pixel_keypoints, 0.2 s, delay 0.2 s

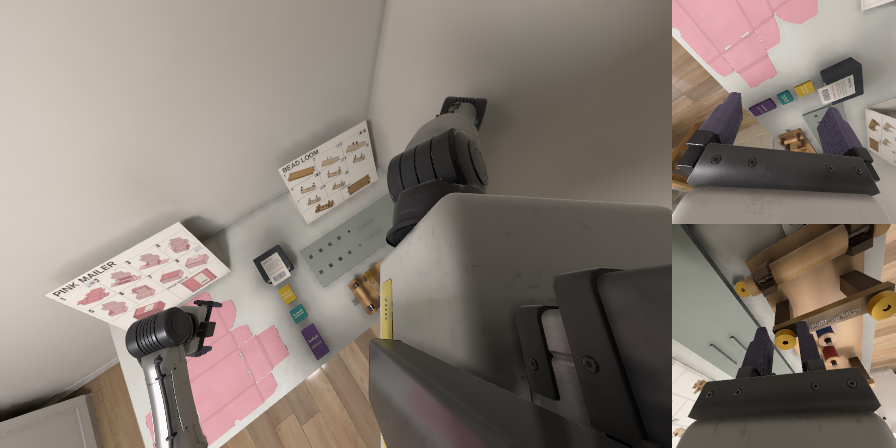R 300 80 896, 0 37 93, 36 87 -34, 32. L -337 269 590, 0 36 93, 7 -93 36, 94. Base. Head -86 69. Camera 975, 0 -36 -93

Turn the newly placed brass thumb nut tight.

R584515500568520501578538499 L342656500
